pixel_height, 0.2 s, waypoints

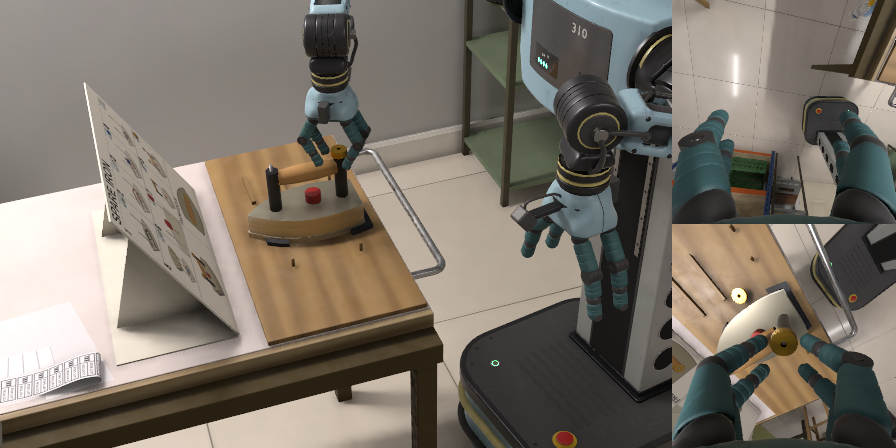R -54 906 1402, 0 100 0, 96 0 -28, 33, tips 18 -25 131, 19 25 131, -19 24 131, -19 -24 131. L 239 779 919, 0 100 0, -44 0 90, 112, tips 19 66 131, 19 -66 131, -19 -66 131, -19 66 131. Base. Camera 1057, -4 60 80, 100 6 0

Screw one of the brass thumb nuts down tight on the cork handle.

R342153152500420500499t500500500i500500500m500499500r500500500 L572272277 B500500500
